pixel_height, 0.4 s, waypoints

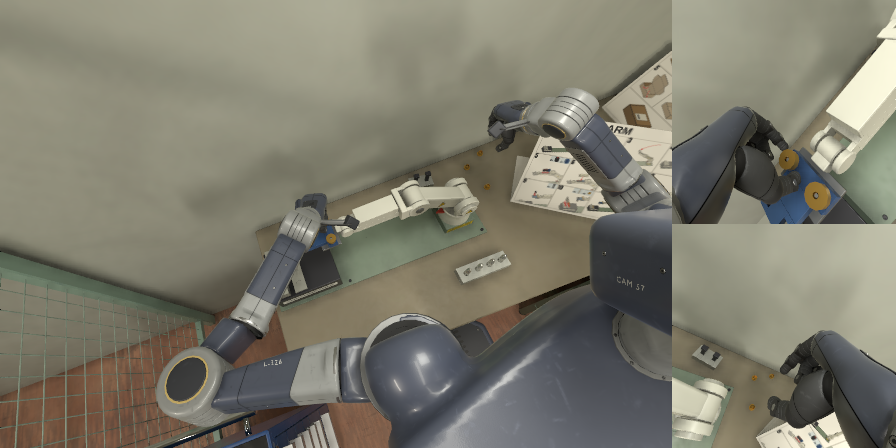R 306 701 510, 0 100 1, -18 -1 98, 19, tips 14 23 124, 15 71 126, 7 43 74, -9 40 66, -22 39 59. L -132 784 353, 0 100 -1, 2 -1 -100, 17, tips 16 -24 124, 15 -70 126, 6 -43 73, -10 -40 66, -22 -39 59. Base. Camera 1065, -12 91 40, 99 13 0

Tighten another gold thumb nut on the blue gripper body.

R495138364499499501499t499501500i500500500m499500500r500500500l500500499 L323219281500421501499t500499500i500501500m500499501r500500501l501499499 B500500500
